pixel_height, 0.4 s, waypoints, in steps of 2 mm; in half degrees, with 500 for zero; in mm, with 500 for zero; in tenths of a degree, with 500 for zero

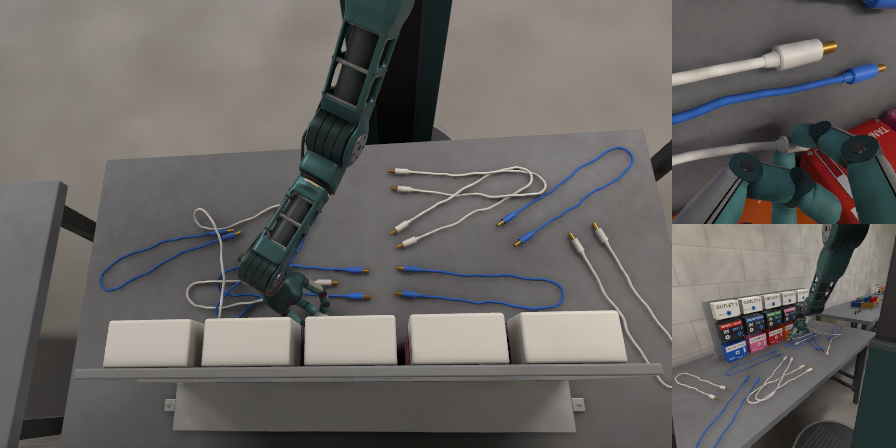R -159 1016 153, 46 83 -31, 69 -56 -46, 21, tips 0 29 106, 14 8 153, -10 6 151. Base. Camera 1799, -11 94 32, 99 11 0

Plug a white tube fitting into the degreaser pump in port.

R310308420500500500485t500500500i478488486m519489487 B500500500
